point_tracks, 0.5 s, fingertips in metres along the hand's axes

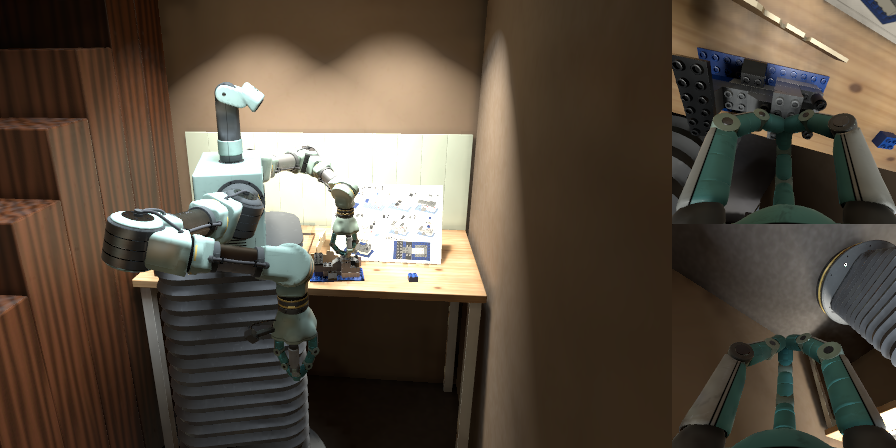R -79 301 1047, 2 94 34, -1 -34 94, 0, tips 0 -6 146, 7 6 146, -6 6 147. L 35 112 1827, 2 94 34, 71 -25 65, 0, tips 0 7 133, 7 -3 132, -6 -3 133. Base. Camera 810, -1 -94 -34
0: (293.2, 319.4, 1.006)
1: (295.6, 374.4, 1.038)
2: (296.2, 368.4, 1.056)
3 thumb: (0.000, -0.006, 0.146)
4 index: (0.007, 0.006, 0.146)
5 middle: (-0.006, 0.006, 0.147)
10: (344.6, 222.8, 1.786)
11: (347.0, 253.9, 1.833)
12: (343.0, 255.5, 1.820)
13 thumb: (0.000, 0.007, 0.133)
14 index: (0.007, -0.003, 0.132)
15 middle: (-0.006, -0.003, 0.133)
base: (0.000, 0.000, 0.000)

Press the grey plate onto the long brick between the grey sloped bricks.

0: (293.4, 319.1, 1.007)
1: (295.7, 374.1, 1.038)
2: (296.3, 368.1, 1.057)
3 thumb: (0.000, -0.002, 0.145)
4 index: (0.002, 0.004, 0.144)
5 middle: (-0.002, 0.002, 0.145)
10: (344.4, 219.7, 1.782)
11: (348.3, 250.3, 1.836)
12: (340.9, 253.2, 1.811)
13 thumb: (0.000, -0.011, 0.117)
14 index: (-0.017, 0.010, 0.109)
15 middle: (0.018, 0.010, 0.109)
base: (0.000, 0.000, 0.001)
